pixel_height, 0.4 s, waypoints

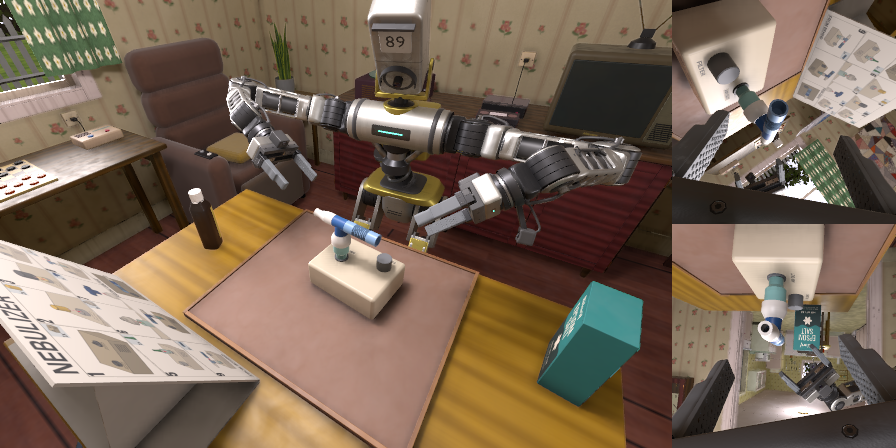R -99 362 638, 62 48 -62, 58 26 78, 90. L 157 357 449, -86 51 0, -41 -71 -57, 90. Base. Camera 584, -2 62 79, 100 3 0

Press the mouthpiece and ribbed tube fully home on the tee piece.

done
